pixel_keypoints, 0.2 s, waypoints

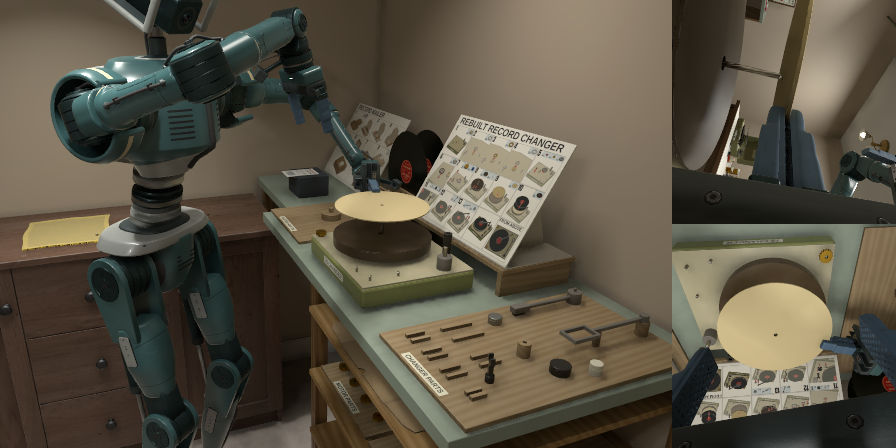R -50 -222 1220, 22 85 47, -54 -29 79, 110. L 102 -83 1447, 9 34 -93, 1 -94 -35, 2. Base. Camera 583, 1 -94 -35

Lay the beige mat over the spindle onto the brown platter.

R463267500 L533434501539449502539456500 B500500500
